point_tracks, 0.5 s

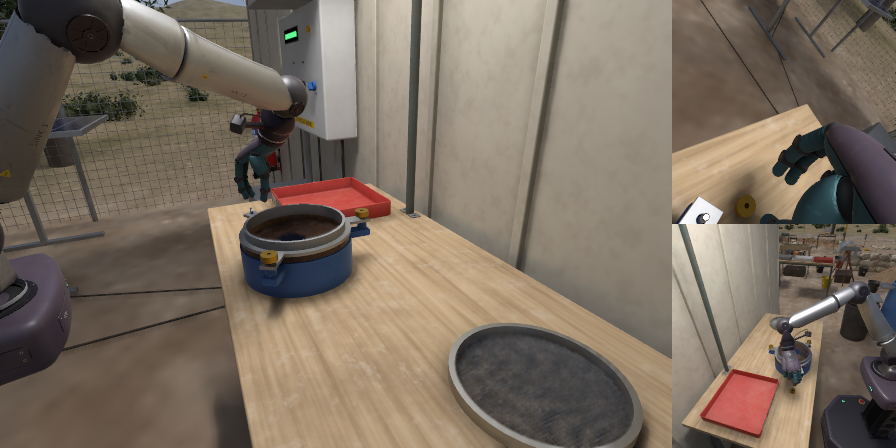R -180 -67 847, 4 92 38, -78 -21 59, 36, tips 15 21 124, 24 72 126, 6 72 125, -10 40 63, -21 39 58. Base. Camera 1162, -4 -92 -39
0: (247.7, 139.1, 0.801)
1: (263.0, 195.1, 0.830)
2: (246.8, 191.1, 0.863)
3: (0.015, 0.021, 0.124)
4: (0.024, 0.072, 0.126)
5: (0.006, 0.072, 0.125)
6: (-0.010, 0.040, 0.063)
7: (-0.021, 0.039, 0.058)
base: (0.000, 0.000, 0.000)

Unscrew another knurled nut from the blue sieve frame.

0: (247.1, 130.3, 0.730)
1: (249.3, 194.0, 0.751)
2: (259.6, 185.8, 0.802)
6: (-0.010, 0.040, 0.066)
7: (-0.021, 0.039, 0.059)
